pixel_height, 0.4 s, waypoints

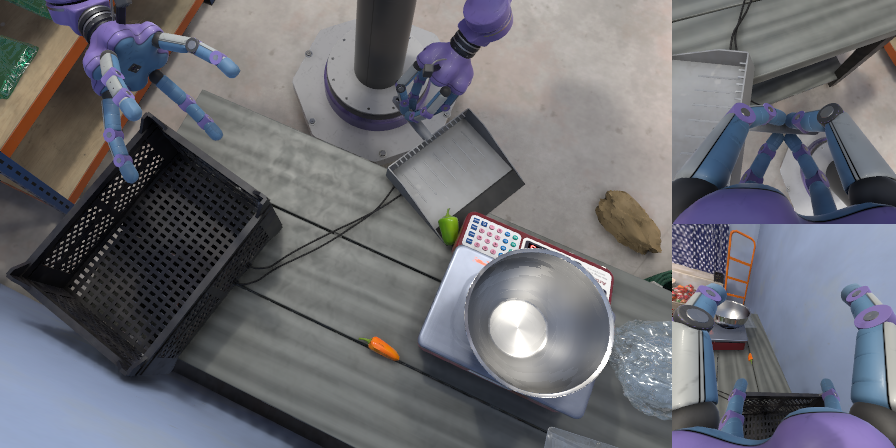R -235 750 381, 63 7 -77, -73 40 -56, 195, tips 0 -110 179, 109 0 179, 0 109 179, -109 0 179. L 165 1173 618, -50 78 -39, -86 -49 13, 18, tips 0 15 173, 15 6 174, -9 -23 177, -23 -9 176. Camera 1239, -1 96 29, 100 1 0

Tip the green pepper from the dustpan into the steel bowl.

R176121488 L416095064499507499485t500485491i478491484m508533478r530513480
